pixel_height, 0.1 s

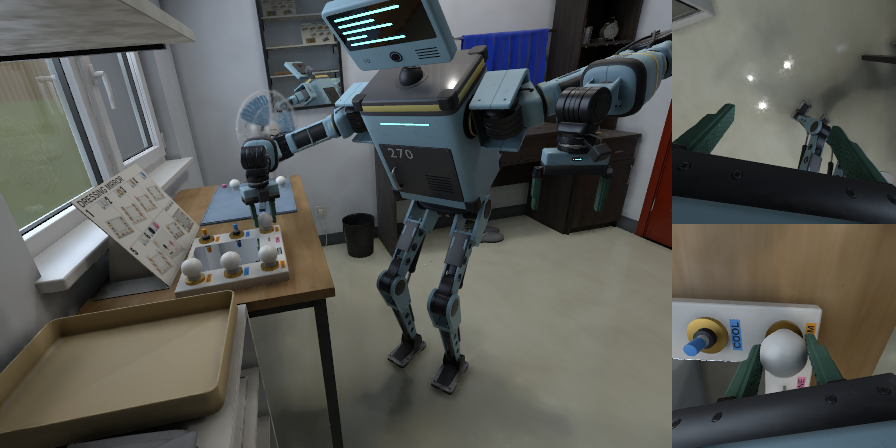R -267 409 1046, -1 100 0, 88 1 48, 48. L 482 302 725, 1 100 0, -95 1 32, 110. Base. Camera 474, -3 39 92, 100 9 0

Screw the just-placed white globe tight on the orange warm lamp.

R264220065500501500515 L565203172 B500500500
